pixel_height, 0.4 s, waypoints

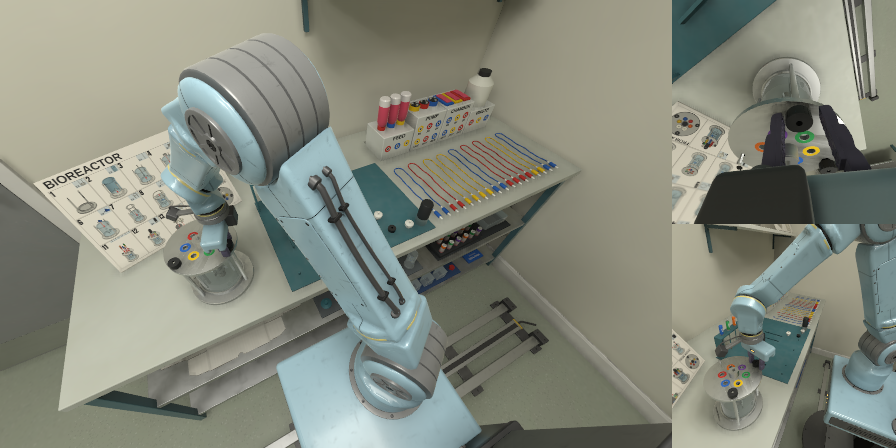R -264 519 377, 0 100 1, 18 1 -98, 36. Base. Camera 711, 0 78 63, 100 0 0

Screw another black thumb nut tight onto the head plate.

R220240192500399499500 B500500500
